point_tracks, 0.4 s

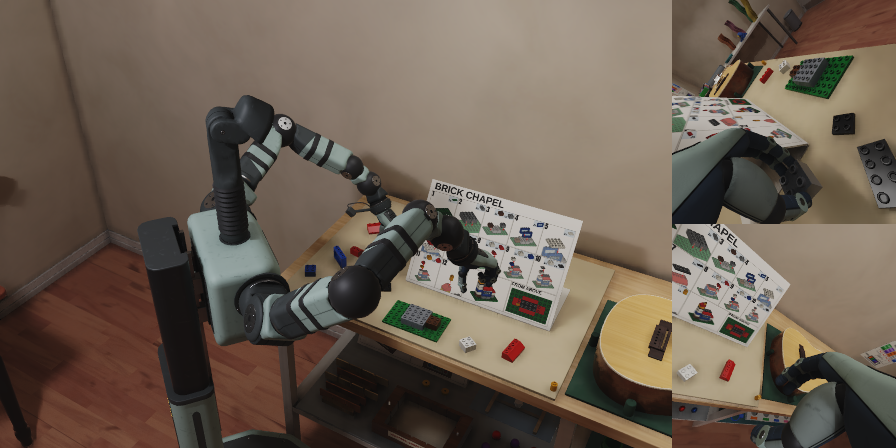R 301 130 1534, 2 82 57, 91 -26 34, 45, tips 12 10 104, 19 68 105, 5 68 105, -8 34 55. L 161 70 2058, 2 81 58, -75 -37 55, 26, tips 13 -19 104, 20 -58 105, 5 -58 105, -9 -34 54. Base. Camera 1335, -2 -81 -58
0: (480.1, 238.5, 1.465)
1: (461.8, 287.6, 1.523)
2: (487.2, 279.0, 1.545)
3: (0.012, 0.010, 0.104)
4: (0.019, 0.068, 0.105)
5: (0.005, 0.068, 0.105)
6: (-0.008, 0.034, 0.055)
10: (391.6, 213.2, 1.988)
11: (384.3, 244.1, 2.070)
12: (396.9, 250.4, 2.045)
13: (0.013, -0.019, 0.104)
14: (0.020, -0.058, 0.105)
15: (0.005, -0.058, 0.105)
16: (-0.009, -0.034, 0.054)
base: (0.000, 0.000, 0.000)

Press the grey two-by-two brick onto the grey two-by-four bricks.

0: (480.3, 238.5, 1.465)
1: (462.0, 287.6, 1.523)
2: (487.4, 279.0, 1.545)
4: (0.019, 0.069, 0.105)
5: (0.005, 0.069, 0.105)
6: (-0.008, 0.033, 0.054)
10: (393.0, 216.5, 1.949)
11: (388.9, 248.3, 2.029)
12: (395.0, 253.9, 2.008)
13: (0.015, -0.049, 0.093)
14: (0.018, -0.042, 0.100)
15: (0.004, -0.044, 0.100)
16: (-0.009, -0.034, 0.050)
